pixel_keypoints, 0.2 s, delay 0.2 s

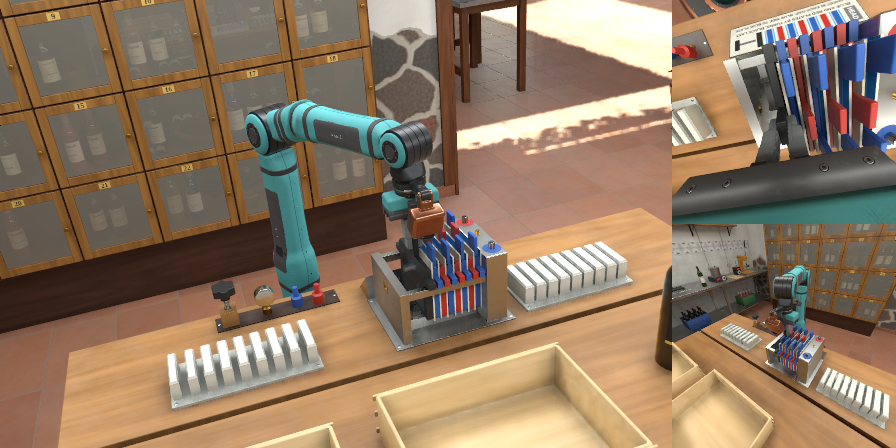R 168 38 1469, 12 88 46, 96 -23 19, 12. Base. Camera 1829, -12 -88 -46

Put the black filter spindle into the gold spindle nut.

R572446498566524498585517499 B500500500
